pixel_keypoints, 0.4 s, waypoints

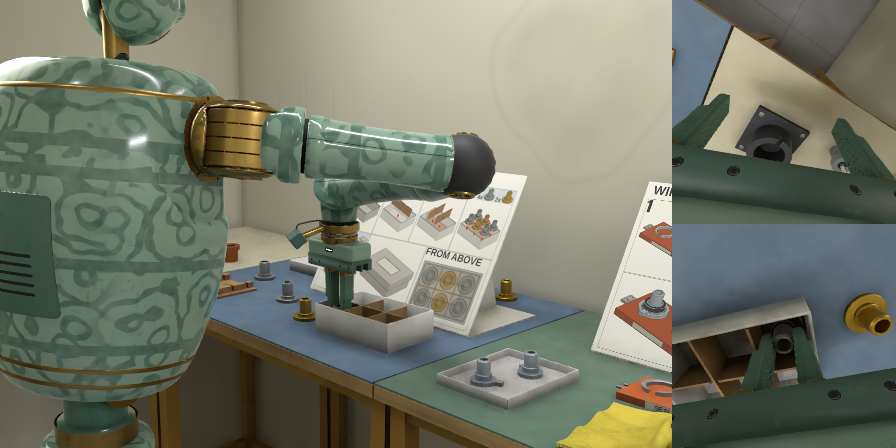R 6 145 1499, 0 98 19, -69 -14 71, 20. L -445 21 1863, 1 98 18, -86 -8 50, 110. Base. Camera 471, 0 -98 -19

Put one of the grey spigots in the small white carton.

R502525501509628503497623499 L292431500
